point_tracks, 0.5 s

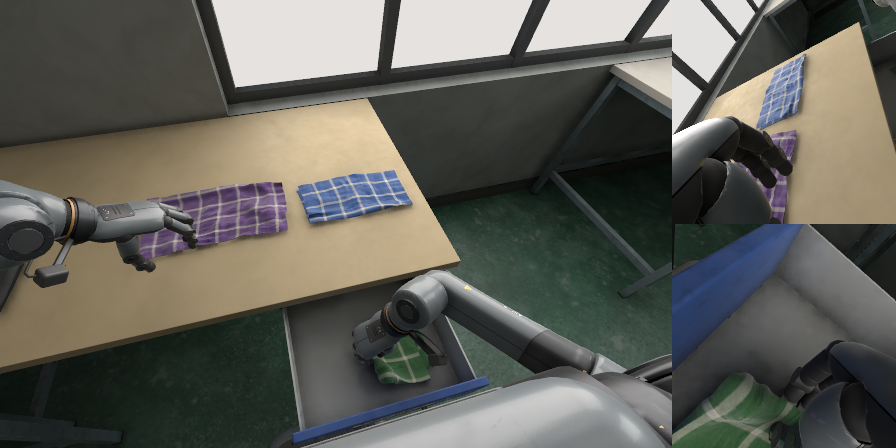R 95 287 671, 24 54 80, -94 33 6, 0, tips 18 44 120, 25 60 124, 6 60 124, -13 56 121. L -299 50 540, 3 58 81, -72 58 -38, 59, tips 17 -9 124, 27 -85 125, 6 -85 125, -16 -85 121. Base. Head -14 52. Camera 1353, 0 -61 -80
0: (369.3, 339.5, 0.574)
1: (381.8, 350.6, 0.670)
2: (373.3, 353.4, 0.672)
3: (0.018, 0.044, 0.120)
4: (0.025, 0.060, 0.124)
5: (0.006, 0.060, 0.124)
6: (-0.013, 0.056, 0.121)
10: (128.3, 209.5, 0.442)
11: (146.6, 264.9, 0.525)
12: (188.0, 237.7, 0.555)
13: (0.017, -0.009, 0.124)
14: (0.027, -0.085, 0.125)
15: (0.006, -0.085, 0.125)
16: (-0.016, -0.085, 0.121)
base: (0.000, 0.000, 0.000)
head: (-0.246, 0.907)

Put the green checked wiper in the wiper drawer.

0: (369.2, 339.9, 0.576)
1: (387.3, 349.0, 0.671)
2: (367.6, 355.4, 0.674)
3: (0.016, 0.026, 0.124)
4: (0.026, 0.069, 0.125)
5: (0.006, 0.068, 0.124)
6: (-0.015, 0.068, 0.121)
10: (128.4, 209.5, 0.442)
11: (146.6, 264.9, 0.525)
12: (188.1, 237.6, 0.555)
15: (0.006, -0.084, 0.125)
16: (-0.016, -0.084, 0.121)
head: (-0.245, 0.906)
